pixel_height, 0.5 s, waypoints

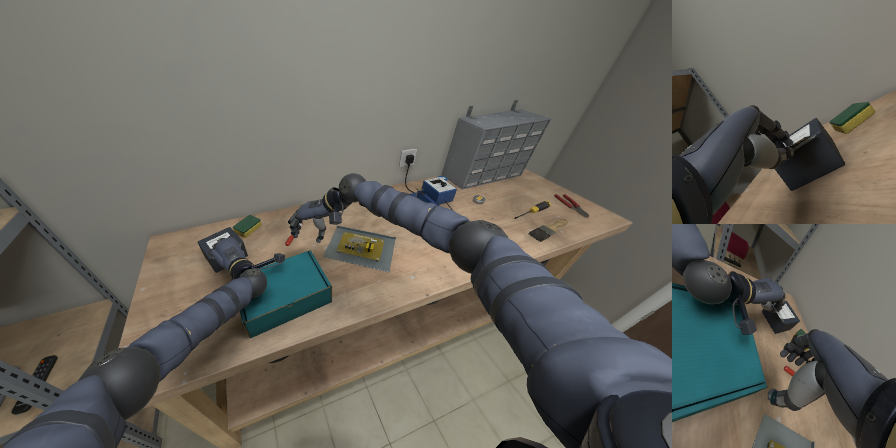R -86 518 558, -13 99 3, -96 -13 23, 55, tips 15 12 124, 21 82 125, 4 82 125, -12 82 122, -28 84 109. L -346 590 565, -49 68 54, 46 73 -51, 0, tips 15 -41 125, 21 -54 126, 4 -55 125, -13 -52 122, -28 -51 109. Base. Camera 680, 0 64 76, 100 0 0

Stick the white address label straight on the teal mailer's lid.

R295240156500501500499t500500500i500500500m500501500r500500500 L226246108500500500500t500493497i500503499m500502499r500502499l500500500 B500500500
